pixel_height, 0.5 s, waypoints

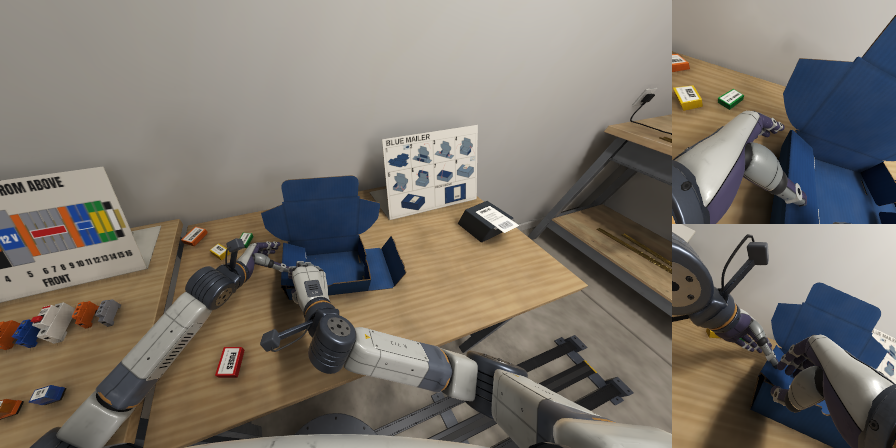R -108 522 303, -39 80 45, -12 -53 84, 26, tips 15 26 124, 21 67 126, 4 67 125, -12 68 122, -27 70 109. L -163 541 406, 76 55 35, 49 -13 -86, 96, tips 14 12 123, 21 -102 125, 4 -106 125, -13 -107 122, -28 -104 102. Base. Head 0 45. Camera 615, 0 71 71, 100 0 0

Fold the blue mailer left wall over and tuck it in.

R290287069504500503501t501499500i501499499m500500500l500500500 L280256071501500501500t500496500i500496499m500500500r500500500l500500500 B500500500 E496499
